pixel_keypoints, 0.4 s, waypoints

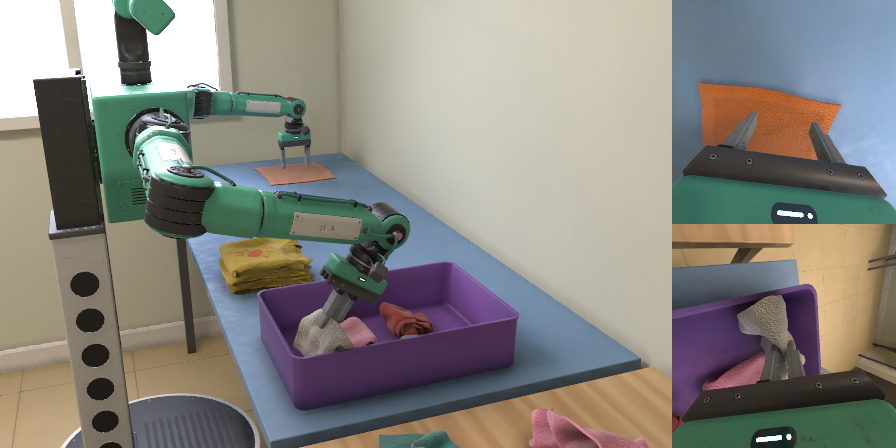R -16 182 1296, -50 86 13, -80 -40 -44, 10. L -149 -218 2584, 1 94 34, -94 12 -31, 78. Base. Camera 740, -2 -94 -34

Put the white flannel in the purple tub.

R565602539532681532523673534 L458362500446412500471408500 B500500500
